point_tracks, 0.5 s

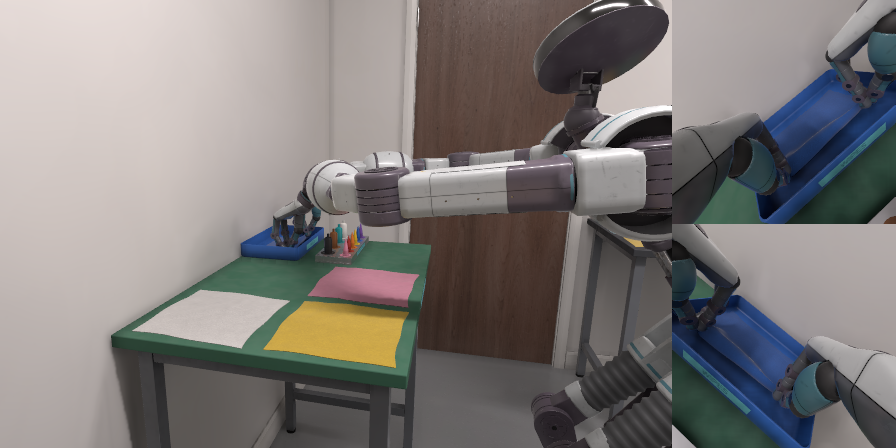R -104 29 1644, -4 98 21, -100 -5 6, 0, tips 17 56 151, 32 58 153, 6 71 155. L -152 71 1452, -4 98 22, 91 12 -40, 0, tips 17 -53 152, 26 -64 155, 6 -67 154. Base. Camera 413, 0 -98 -21
0: (307.6, 198.9, 1.618)
1: (309.6, 231.0, 1.643)
2: (304.2, 230.7, 1.644)
3: (0.017, 0.056, 0.151)
4: (0.032, 0.058, 0.153)
5: (0.006, 0.071, 0.155)
10: (289.0, 208.7, 1.426)
11: (291.1, 245.2, 1.448)
12: (285.8, 244.3, 1.456)
13: (0.017, -0.053, 0.152)
14: (0.026, -0.064, 0.155)
15: (0.006, -0.067, 0.154)
base: (0.000, 0.000, 0.000)

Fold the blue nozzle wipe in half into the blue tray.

0: (305.7, 199.6, 1.621)
1: (307.7, 231.7, 1.646)
2: (302.3, 231.4, 1.647)
3: (0.024, 0.075, 0.144)
4: (0.029, 0.045, 0.148)
5: (0.007, 0.064, 0.151)
10: (287.6, 209.5, 1.428)
11: (289.8, 245.9, 1.450)
12: (284.4, 245.0, 1.458)
13: (0.024, -0.076, 0.143)
14: (0.028, -0.045, 0.147)
15: (0.006, -0.061, 0.151)
